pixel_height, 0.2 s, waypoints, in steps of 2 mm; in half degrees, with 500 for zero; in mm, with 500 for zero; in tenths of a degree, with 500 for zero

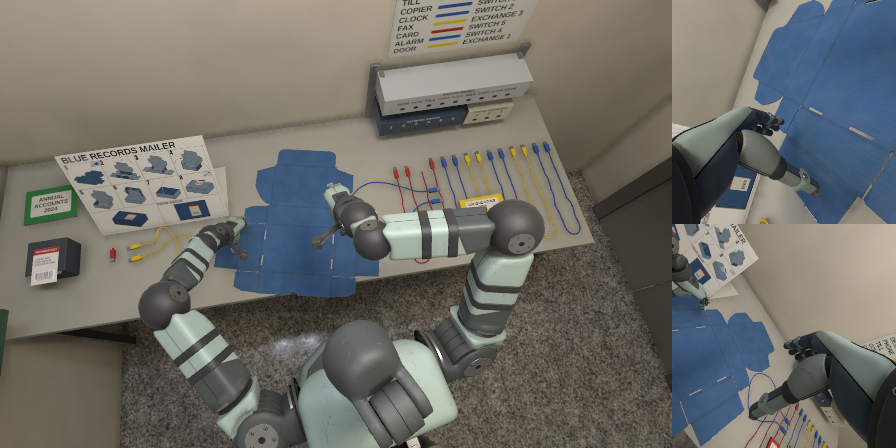R -5 839 344, 0 100 0, -34 0 94, 81, tips 13 -10 103, 18 89 104, 3 90 105, -11 90 102. L -302 1148 387, -9 99 -13, -29 -15 -94, 81, tips 13 10 103, 18 -89 104, 3 -90 105, -11 -90 102. Base. Camera 2084, 0 94 35, 100 0 0

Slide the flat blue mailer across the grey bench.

R334212622 L236232469503492498500 B500500500
